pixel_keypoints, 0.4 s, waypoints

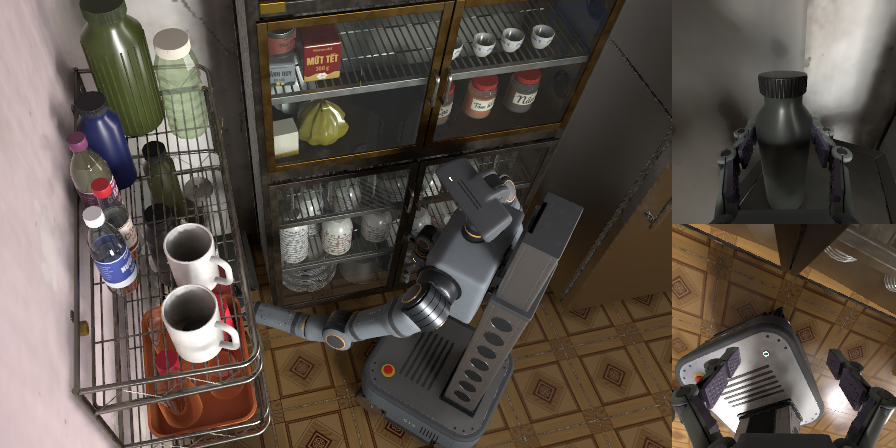R 296 177 2255, -4 58 81, 83 -43 35, 106. L -434 121 1987, -68 -57 46, 73 -54 42, 65. Camera 2326, 4 -58 -81

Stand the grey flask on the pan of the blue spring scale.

R586545500567584500594560500 L386591502377543505349571500
